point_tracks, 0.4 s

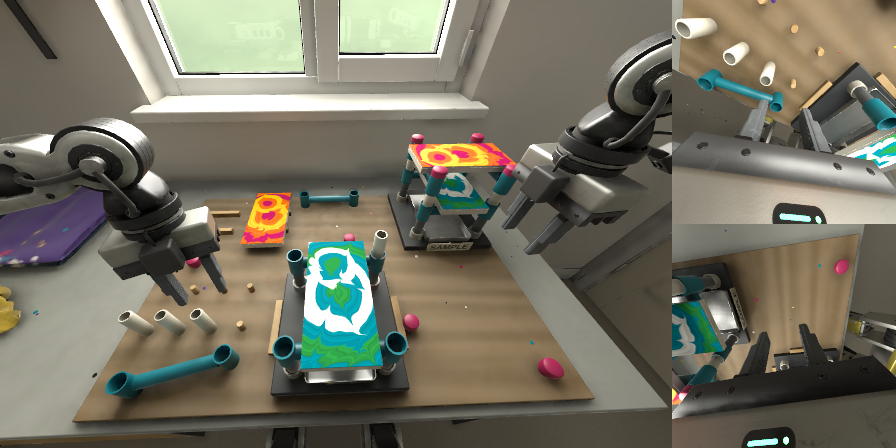R 288 15 345, 0 71 70, 14 70 -70, 42. L -207 100 344, 9 81 57, 91 -30 28, 44. Base. Head -2 45. Camera 464, 0 -71 -71
0: (582.3, 163.0, 0.261)
1: (508.2, 219.3, 0.367)
2: (537.4, 248.5, 0.324)
10: (157.1, 224.9, 0.275)
11: (221.8, 280.5, 0.353)
12: (176.6, 296.2, 0.335)
base: (0.000, 0.000, 0.000)
head: (-0.037, 0.784)

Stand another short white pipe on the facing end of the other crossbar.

0: (582.1, 163.0, 0.261)
1: (508.2, 219.3, 0.367)
2: (537.3, 248.5, 0.324)
10: (142.9, 248.2, 0.295)
11: (207.9, 294.3, 0.375)
12: (164.5, 314.4, 0.351)
